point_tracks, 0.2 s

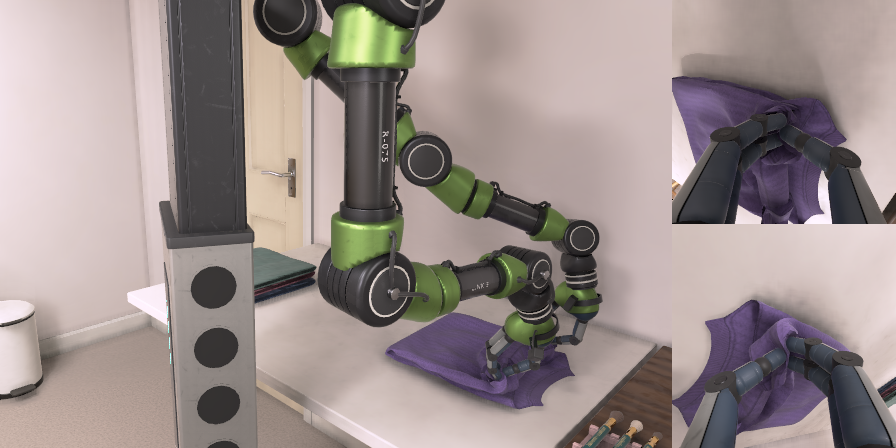R 318 280 1080, -29 82 50, -95 -29 -8, 0, tips 0 -7 141, 12 10 144, -12 9 144. L 459 247 1217, -30 81 50, 64 56 -53, 0, tips 0 4 140, 12 -6 144, -12 -6 144. Base. Camera 590, 1 -97 -25
0: (531.4, 324.1, 1.020)
1: (507.0, 371.2, 1.081)
2: (497.2, 368.4, 1.079)
3: (0.000, -0.007, 0.141)
4: (0.012, 0.010, 0.144)
5: (-0.012, 0.009, 0.144)
10: (577.5, 296.5, 1.156)
11: (552.9, 341.3, 1.212)
12: (545.0, 335.1, 1.222)
13: (0.000, 0.004, 0.140)
14: (0.012, -0.006, 0.144)
15: (-0.012, -0.006, 0.144)
base: (0.000, 0.000, 0.000)

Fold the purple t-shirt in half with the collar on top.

0: (531.4, 325.0, 1.020)
1: (507.0, 372.0, 1.081)
2: (497.2, 369.2, 1.079)
3: (0.000, 0.010, 0.132)
4: (0.012, -0.005, 0.137)
5: (-0.012, -0.006, 0.137)
10: (577.4, 297.1, 1.156)
11: (552.7, 341.9, 1.211)
12: (544.9, 335.7, 1.222)
13: (0.000, -0.012, 0.131)
14: (0.012, 0.009, 0.136)
15: (-0.012, 0.008, 0.136)
